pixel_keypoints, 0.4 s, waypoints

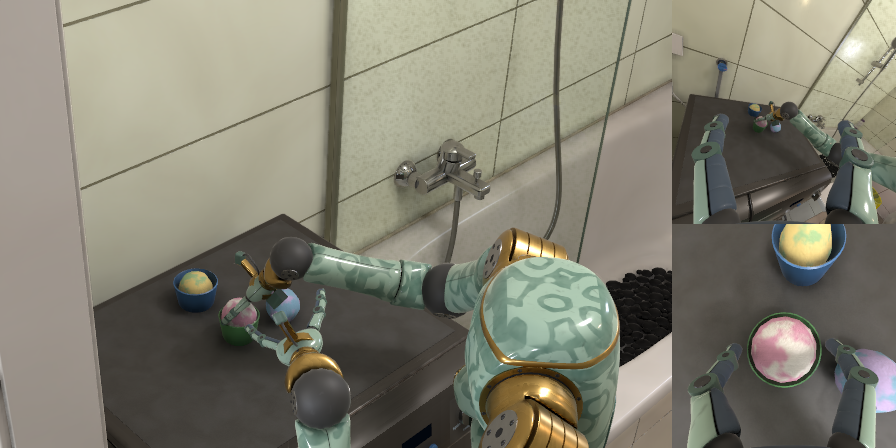R -158 138 1843, -52 49 70, 52 -47 71, 67, tips 0 -40 97, 0 38 97. L -63 110 1397, -26 -49 83, 90 -44 2, 83, tips 0 50 96, 0 -49 97. Camera 1223, 4 -82 -57

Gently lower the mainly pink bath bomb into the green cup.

R453536476397614473434566480t500491500i500510499 L473716500486603500412658500
